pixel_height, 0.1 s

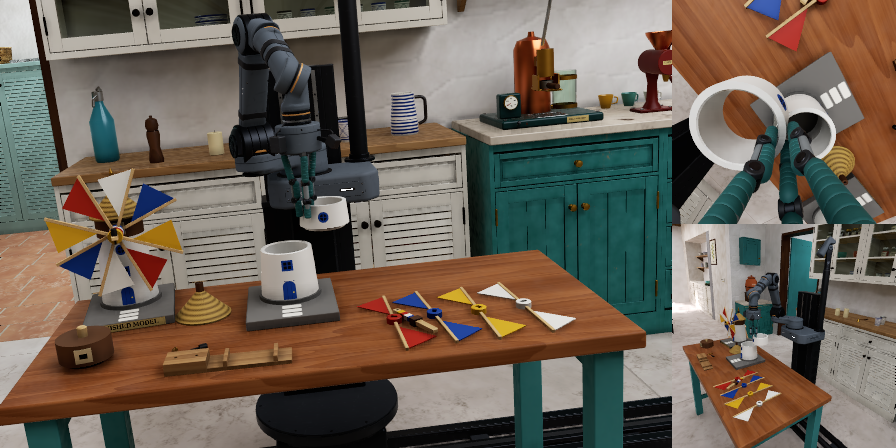R -101 372 1637, 0 100 0, 25 0 -97, 16. Base. Camera 583, -2 24 97, 100 9 0

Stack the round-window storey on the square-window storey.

R282214213500495501493 B500500500
